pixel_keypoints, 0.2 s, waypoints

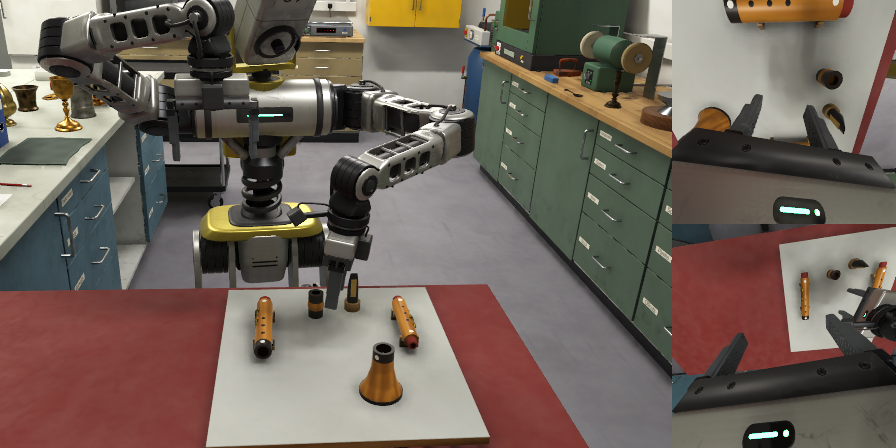R -194 -117 1026, -3 92 39, 98 -5 19, 110. L -1 116 1092, -15 90 40, 17 -37 91, 58. Camera 643, 3 -92 -39

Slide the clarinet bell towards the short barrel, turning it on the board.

R376278500338392500419389501 L518510483500591478509625477
